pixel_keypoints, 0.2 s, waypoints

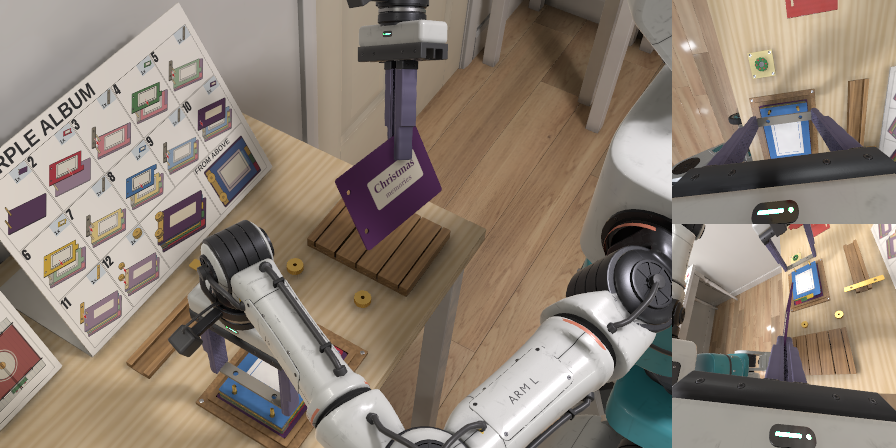R 85 -97 1230, -1 99 12, -59 -10 80, 3. L -103 197 1156, 0 63 77, -84 -42 35, 99. Base. Camera 1915, 0 -63 -77

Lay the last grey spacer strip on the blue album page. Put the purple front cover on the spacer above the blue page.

R563257501567393500559393497 L410661502382708501452771503 B500500500
